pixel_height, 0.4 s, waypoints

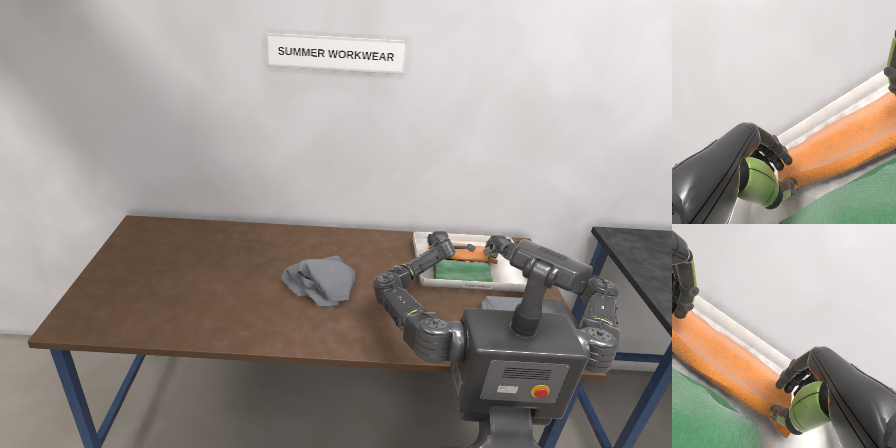R 671 1109 1640, -7 89 46, -1 -46 89, 22, tips 15 27 125, 21 63 126, 4 65 126, -12 63 122, -28 65 109. L 477 1109 1653, 12 89 45, -2 45 -89, 17, tips 15 -31 124, 21 -63 125, 4 -63 125, -12 -63 122, -28 -65 110. Base. Camera 1154, 2 52 85, 100 -5 0

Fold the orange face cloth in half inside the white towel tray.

R488253045492500500510t500496500i500508500m500506500r500508500l500507500 L440249045491501500515t500508500i500493500m500493500r500491500l500491500 B500500500
